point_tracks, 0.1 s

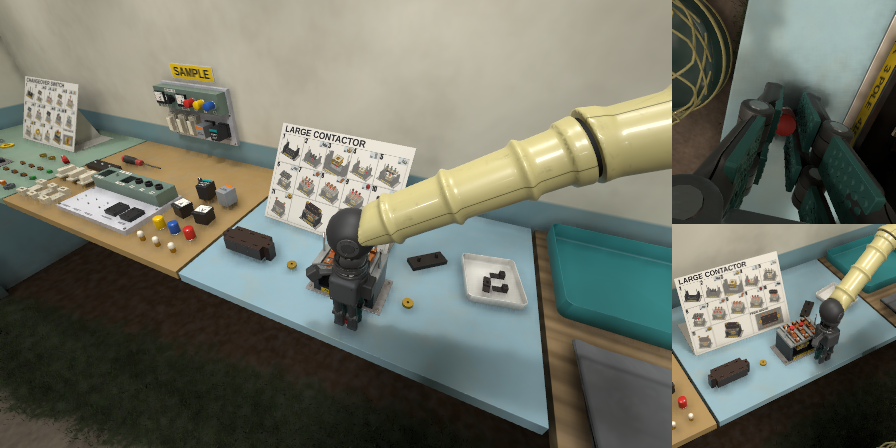R 27 199 648, 0 79 61, 42 -55 72, 13. Base. Camera 578, 0 -80 -60
0: (348.9, 276.9, 0.575)
1: (344.3, 321.2, 0.636)
2: (350.3, 309.2, 0.660)
base: (0.000, 0.000, 0.000)

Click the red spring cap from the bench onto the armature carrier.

0: (349.2, 273.9, 0.570)
1: (344.9, 317.9, 0.633)
2: (350.1, 307.6, 0.653)
